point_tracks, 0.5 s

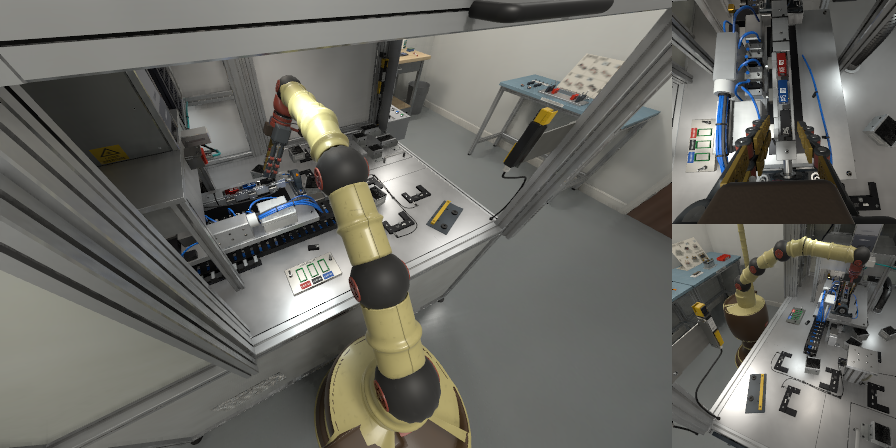R -255 -209 846, -40 74 54, -44 -68 59, 44. Base. Camera 798, 0 -65 -76
0: (275.7, 137.6, 0.781)
1: (269.6, 172.2, 0.827)
2: (265.2, 163.2, 0.865)
base: (0.000, 0.000, 0.000)

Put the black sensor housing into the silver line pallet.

0: (270.3, 145.9, 0.796)
1: (264.4, 178.6, 0.846)
2: (260.9, 171.4, 0.875)
